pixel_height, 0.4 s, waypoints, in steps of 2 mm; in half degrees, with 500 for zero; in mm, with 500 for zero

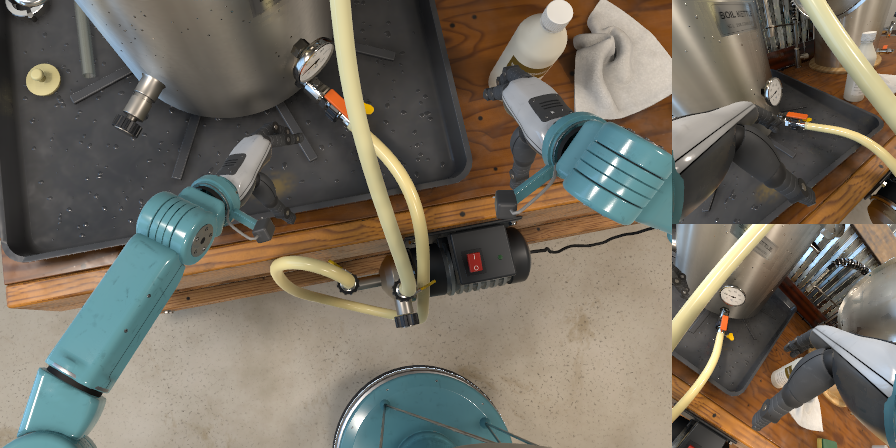R 204 669 229, 0 100 0, -18 0 98, 96, tips 15 -12 123, 21 106 124, 4 106 125. L -67 800 214, 51 86 -1, -2 0 -100, 96, tips 15 12 123, 24 -106 124, 7 -106 125. Camera 1783, 0 98 18, 100 0 0

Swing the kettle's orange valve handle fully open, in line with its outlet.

R505135557 L272186503499500500500t500500500i500499500m500500500
